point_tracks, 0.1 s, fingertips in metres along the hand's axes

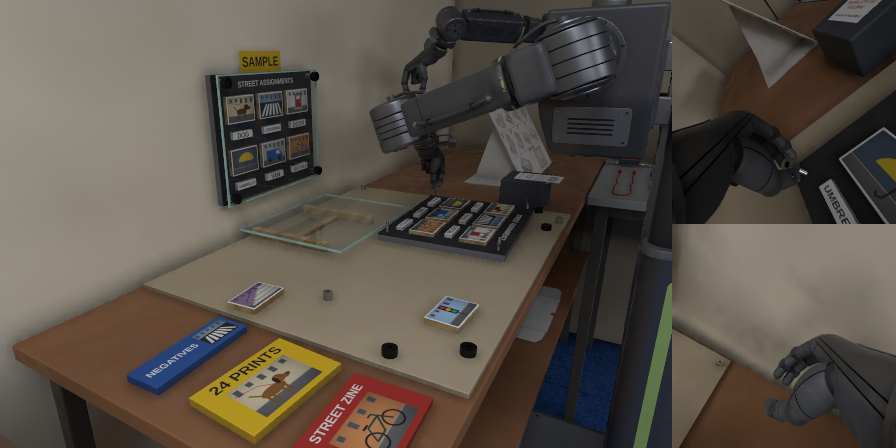R 222 -370 1381, 2 95 32, -73 -21 65, 24, tips 13 21 104, 20 57 105, 6 58 105, -8 34 55, -18 33 50. L 267 -108 1314, 2 95 32, -47 30 -83, 8, tips 13 -28 104, 20 -48 105, 5 -49 105, -8 -35 47, -18 -35 43. Base. Camera 394, -2 -95 -32
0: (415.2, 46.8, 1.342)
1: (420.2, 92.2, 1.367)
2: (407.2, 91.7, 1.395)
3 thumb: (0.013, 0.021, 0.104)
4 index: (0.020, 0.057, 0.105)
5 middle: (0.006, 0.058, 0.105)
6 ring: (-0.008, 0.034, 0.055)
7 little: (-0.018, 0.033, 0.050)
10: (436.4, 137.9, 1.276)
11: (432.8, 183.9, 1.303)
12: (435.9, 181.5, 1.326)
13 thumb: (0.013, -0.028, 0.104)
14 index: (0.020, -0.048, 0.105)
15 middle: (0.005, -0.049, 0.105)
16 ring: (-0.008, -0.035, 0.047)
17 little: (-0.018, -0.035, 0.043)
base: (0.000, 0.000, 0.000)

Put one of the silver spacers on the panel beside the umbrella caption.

4 index: (0.020, 0.056, 0.105)
10: (436.2, 142.8, 1.280)
11: (433.1, 188.2, 1.310)
12: (435.3, 186.4, 1.327)
13 thumb: (0.012, -0.038, 0.101)
14 index: (0.019, -0.044, 0.104)
15 middle: (0.005, -0.043, 0.103)
16 ring: (-0.009, -0.036, 0.047)
17 little: (-0.018, -0.035, 0.044)
